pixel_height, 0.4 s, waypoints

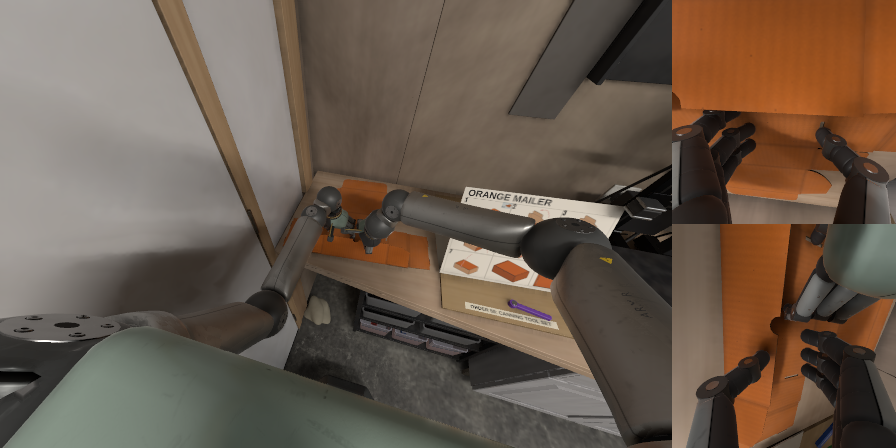R 107 648 483, -3 88 47, -4 -47 88, 35, tips 0 -26 144, 23 28 147, 0 27 146, -23 27 146. L 12 694 556, 14 96 26, -96 7 27, 70, tips 0 47 144, 23 -56 146, 0 -41 147, -23 -41 147. Base. Camera 716, 0 76 64, 100 0 0

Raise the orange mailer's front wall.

R367237088503501502508t500493501i500504500m500504500r500504500 L338231006499502499485t500495501i500506502m500499500r500499500
